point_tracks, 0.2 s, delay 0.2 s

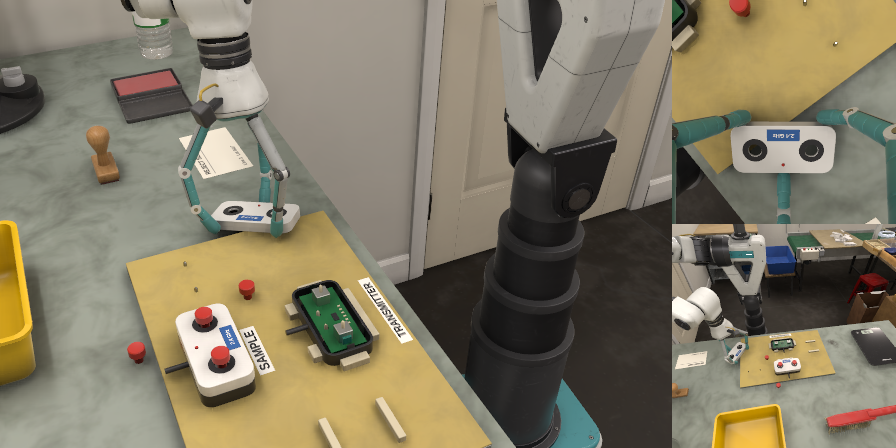R -109 -9 944, 8 88 47, -71 -28 65, 81, tips 0 -47 200, 40 23 200, -41 23 199. Camera 587, -1 -79 -61
0: (236.4, 128.5, 0.887)
1: (275.9, 227.6, 0.911)
2: (226.2, 205.7, 0.976)
3: (0.000, -0.047, 0.200)
4: (0.040, 0.023, 0.200)
5: (-0.041, 0.023, 0.199)

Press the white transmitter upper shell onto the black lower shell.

0: (236.1, 128.7, 0.886)
1: (274.4, 227.2, 0.912)
2: (227.0, 206.3, 0.975)
5: (-0.034, 0.019, 0.203)
